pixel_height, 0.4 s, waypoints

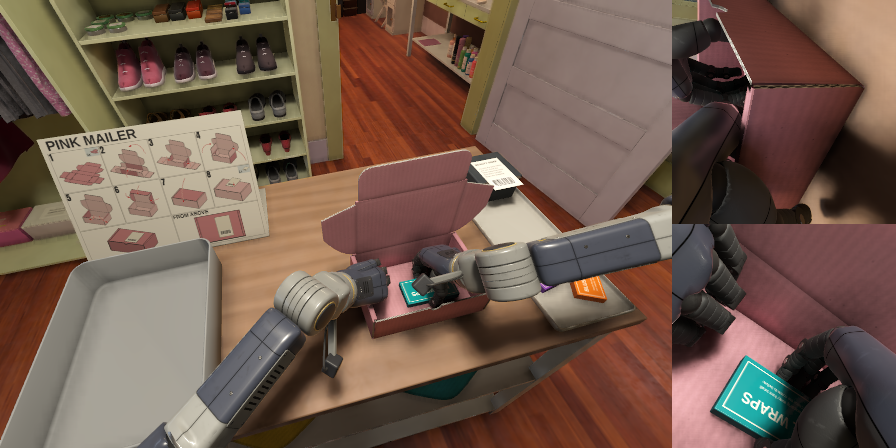R 158 563 339, -6 100 -2, -24 0 97, 50, tips 15 12 124, 21 77 125, 4 77 125, -12 76 122, -27 73 109. L 20 558 339, -17 79 59, -98 -8 -17, 40, tips 15 -19 124, 21 -74 125, 4 -74 125, -12 -75 122, -28 -77 109. Base. Camera 584, -4 73 68, 100 5 0

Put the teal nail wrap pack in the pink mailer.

R425286022500500500502t500498500i500502500m500502500r499502500l500502500 L358287026500500500499t500500500i500500500m500500500l500499500
